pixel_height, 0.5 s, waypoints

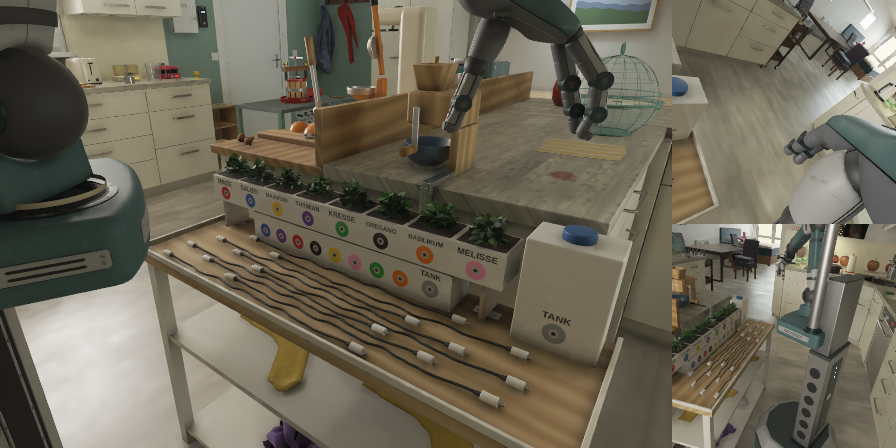R 172 72 422, 0 100 1, 99 0 -15, 96, tips 15 -12 123, 21 106 124, 4 106 125. Base. Camera 504, 0 39 92, 100 1 0

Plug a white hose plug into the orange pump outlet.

R515120433500500500500 B504500506
